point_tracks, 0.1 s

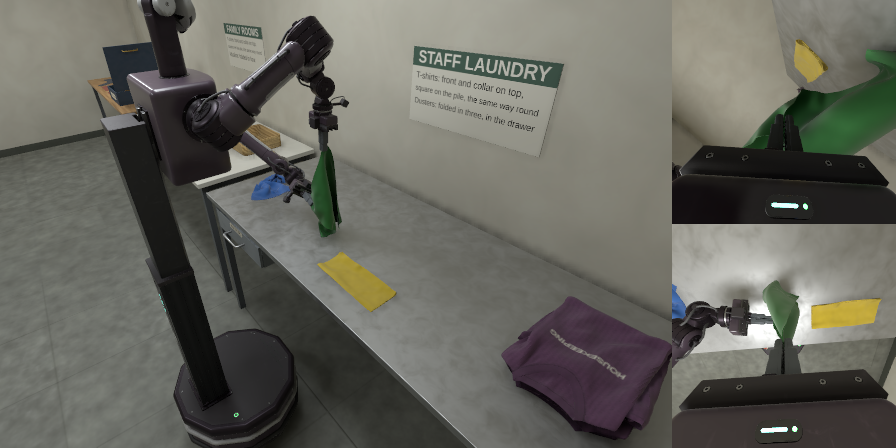R -45 -273 1358, 0 85 53, 60 42 -68, 2. L -94 -81 1509, 42 59 -69, 69 29 67, 2. Base. Camera 1693, -4 -84 -54
0: (321.8, 112.5, 1.295)
1: (320.7, 145.5, 1.366)
2: (324.2, 147.2, 1.351)
10: (300.4, 186.6, 1.592)
11: (313.3, 203.3, 1.516)
12: (309.2, 201.5, 1.501)
base: (0.000, 0.000, 0.000)

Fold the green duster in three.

0: (322.9, 113.1, 1.292)
1: (321.1, 145.9, 1.364)
2: (324.3, 148.1, 1.346)
10: (297.2, 181.4, 1.586)
11: (310.5, 199.3, 1.517)
12: (306.0, 197.8, 1.501)
